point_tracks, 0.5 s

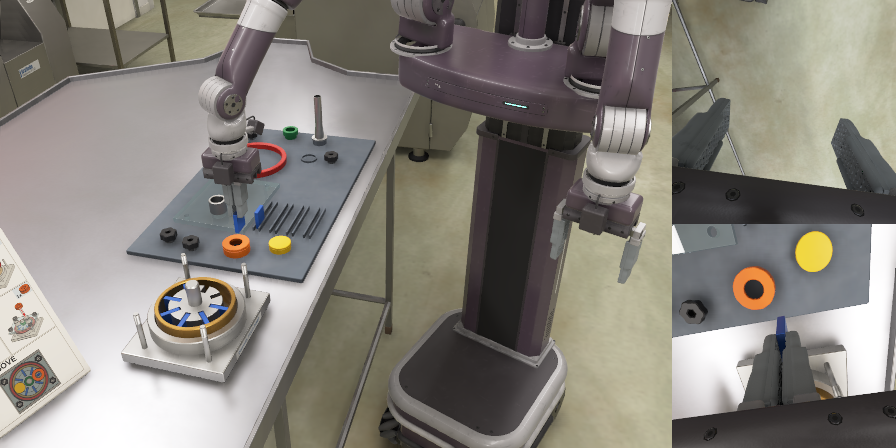R -186 -30 1263, 3 82 56, 96 13 -25, 7. L 391 56 1025, 3 82 57, 79 32 -52, 94. Base. Camera 1630, -3 -83 -56
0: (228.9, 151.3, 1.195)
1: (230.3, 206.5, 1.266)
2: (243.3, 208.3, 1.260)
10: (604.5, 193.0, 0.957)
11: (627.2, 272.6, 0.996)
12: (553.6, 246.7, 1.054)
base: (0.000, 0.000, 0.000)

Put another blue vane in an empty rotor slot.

0: (229.7, 149.7, 1.198)
1: (232.7, 205.1, 1.268)
2: (242.4, 206.5, 1.263)
10: (604.4, 190.7, 0.959)
11: (627.1, 270.3, 0.997)
12: (553.7, 244.7, 1.056)
base: (0.033, 0.012, 0.001)
